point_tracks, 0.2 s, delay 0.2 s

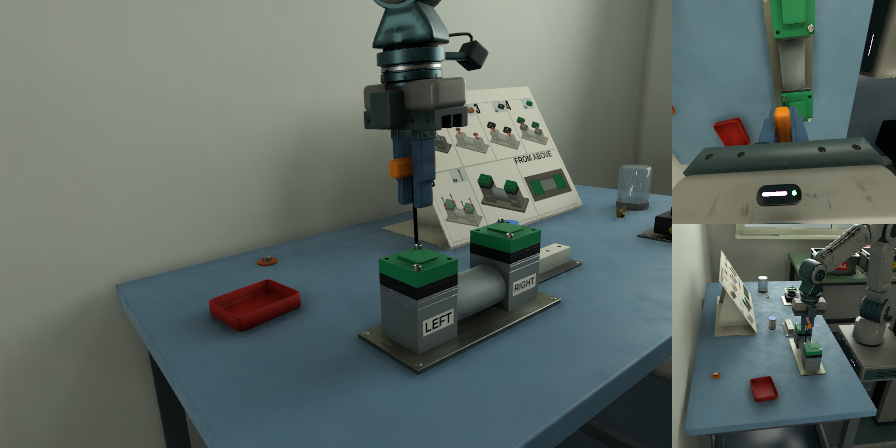R 88 -33 524, 8 96 26, 56 18 -81, 15. Base. Camera 275, -6 -96 -26
0: (410.3, 81.2, 0.492)
1: (403.3, 191.5, 0.538)
2: (425.2, 195.5, 0.510)
base: (0.000, 0.000, 0.000)

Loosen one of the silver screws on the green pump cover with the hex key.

0: (410.2, 58.9, 0.486)
1: (407.6, 172.9, 0.526)
2: (420.3, 174.6, 0.510)
